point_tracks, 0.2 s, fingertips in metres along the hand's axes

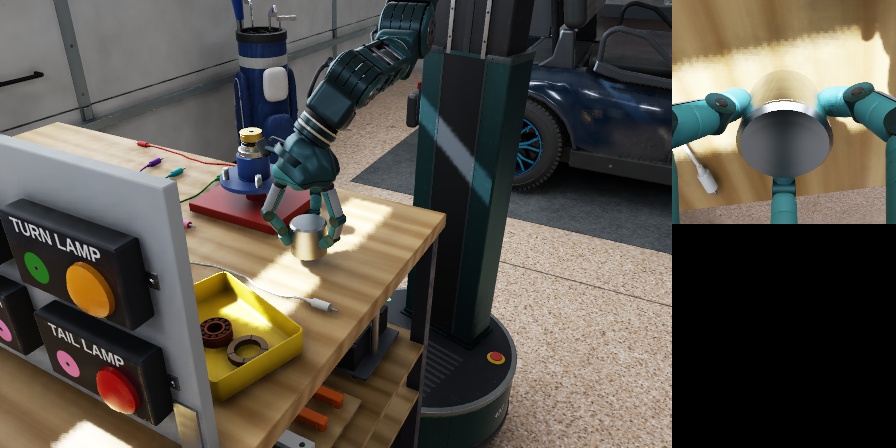R -42 14 842, 0 87 49, 94 -17 29, 50, tips 0 -33 151, 29 17 151, -28 16 151. Base. Camera 1308, 0 -87 -49
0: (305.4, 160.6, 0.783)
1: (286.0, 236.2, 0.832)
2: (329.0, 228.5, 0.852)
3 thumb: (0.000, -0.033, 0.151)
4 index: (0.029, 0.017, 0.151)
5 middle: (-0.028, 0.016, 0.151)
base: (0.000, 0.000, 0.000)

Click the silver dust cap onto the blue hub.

0: (298.3, 133.6, 0.781)
1: (283.7, 209.8, 0.833)
2: (318.2, 204.9, 0.847)
3 thumb: (0.000, 0.005, 0.130)
4 index: (-0.017, -0.010, 0.116)
5 middle: (0.016, -0.010, 0.118)
